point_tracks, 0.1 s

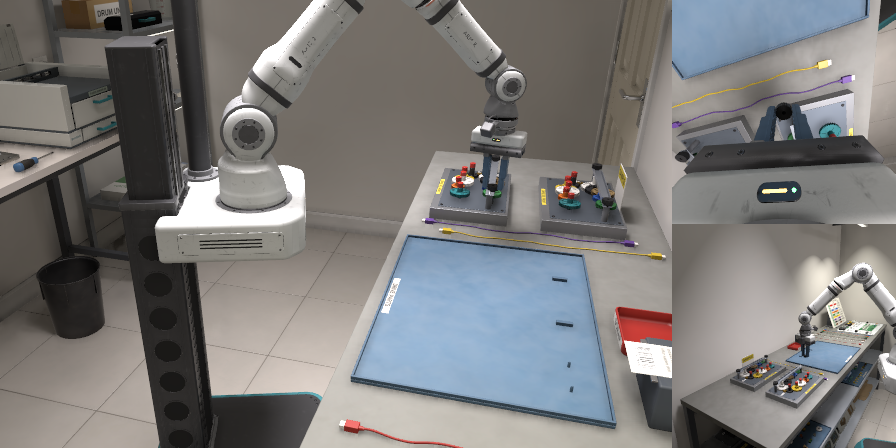R 355 -92 1369, -1 91 42, -89 -19 41, 23. Base. Camera 615, 0 -91 -42
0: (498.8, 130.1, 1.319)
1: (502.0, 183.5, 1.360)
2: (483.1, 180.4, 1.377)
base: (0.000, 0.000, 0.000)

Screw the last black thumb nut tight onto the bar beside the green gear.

0: (498.0, 125.1, 1.359)
1: (496.4, 176.2, 1.406)
2: (487.5, 175.2, 1.412)
